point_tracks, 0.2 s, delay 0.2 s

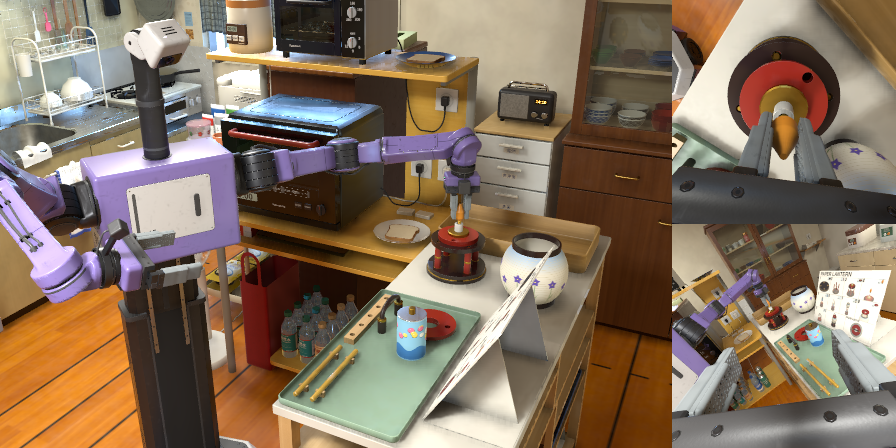R -277 54 1265, 77 -13 62, 58 53 -61, 94. L 355 -29 2033, 1 91 41, 100 -2 1, 25. Base. Camera 1000, -2 -91 -41
0: (114.7, 264.4, 1.191)
1: (165.6, 236.0, 1.300)
2: (194.3, 271.5, 1.230)
10: (461.3, 173.5, 1.984)
11: (466.7, 212.6, 2.034)
12: (451.0, 212.9, 2.033)
base: (0.000, 0.000, 0.000)

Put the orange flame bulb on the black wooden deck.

0: (114.6, 264.5, 1.191)
1: (165.5, 236.0, 1.300)
2: (194.3, 271.6, 1.230)
10: (461.1, 175.9, 1.987)
11: (464.9, 215.0, 2.037)
12: (452.4, 215.3, 2.036)
